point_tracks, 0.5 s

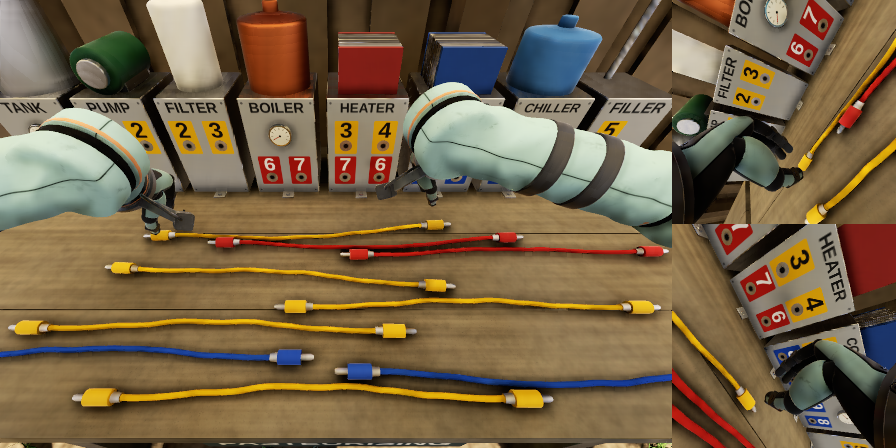R 155 -53 478, 34 61 72, -5 -75 66, 22, tips 13 22 105, 18 56 105, 4 57 105. L -269 -7 435, -35 64 69, 6 74 -67, 22, tips 13 -22 104, 18 -56 105, 4 -57 105. Base. Head 0 27. Camera 392, 0 -70 -71
0: (418.3, 131.4, 0.392)
1: (431.4, 200.3, 0.464)
2: (424.6, 183.3, 0.492)
3: (0.013, 0.022, 0.105)
4: (0.018, 0.056, 0.105)
5: (0.004, 0.057, 0.105)
10: (150.9, 154.7, 0.353)
11: (153.4, 228.6, 0.421)
12: (163.3, 208.3, 0.449)
13: (0.013, -0.022, 0.104)
14: (0.018, -0.056, 0.105)
15: (0.004, -0.057, 0.105)
base: (0.000, 0.000, 0.000)
head: (0.001, 0.473)

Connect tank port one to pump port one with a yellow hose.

0: (413.7, 148.7, 0.409)
1: (427.1, 212.6, 0.481)
2: (420.7, 195.5, 0.509)
3: (0.013, 0.022, 0.104)
4: (0.018, 0.057, 0.105)
10: (159.8, 156.7, 0.397)
11: (161.0, 223.2, 0.466)
12: (169.5, 205.0, 0.494)
14: (0.018, -0.057, 0.105)
head: (0.002, 0.474)
